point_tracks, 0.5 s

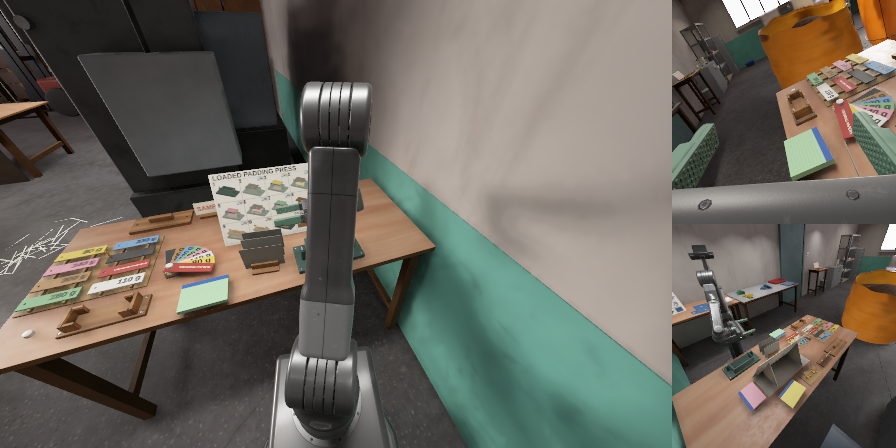R -170 -23 675, -97 20 -13, -20 -33 92, 110. Base. Camera 690, 0 -77 -64
0: (317.5, 207.5, 0.691)
1: (277.6, 222.4, 0.615)
2: (279.2, 209.2, 0.735)
base: (0.000, 0.000, 0.000)

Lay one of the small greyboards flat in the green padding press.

0: (310.0, 209.9, 0.709)
1: (273.3, 229.6, 0.668)
2: (275.2, 217.0, 0.747)
